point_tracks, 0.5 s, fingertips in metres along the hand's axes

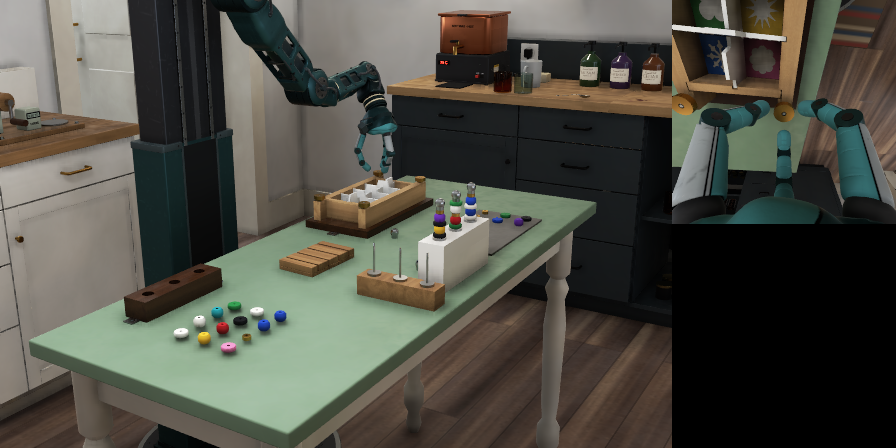R 114 -158 2311, 2 95 30, -52 -25 82, 40, tips 0 -28 153, 24 14 153, -25 14 153. Base. Camera 644, -2 -95 -30
0: (377.2, 120.6, 2.275)
1: (383.7, 166.8, 2.286)
2: (371.3, 162.4, 2.336)
3 thumb: (0.000, -0.028, 0.153)
4 index: (0.024, 0.014, 0.153)
5 middle: (-0.025, 0.014, 0.153)
base: (0.000, 0.000, 0.000)

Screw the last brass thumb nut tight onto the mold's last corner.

0: (375.1, 93.6, 2.287)
1: (386.4, 139.7, 2.298)
2: (364.2, 135.8, 2.350)
3 thumb: (0.000, -0.038, 0.153)
4 index: (0.033, 0.019, 0.153)
5 middle: (-0.033, 0.019, 0.153)
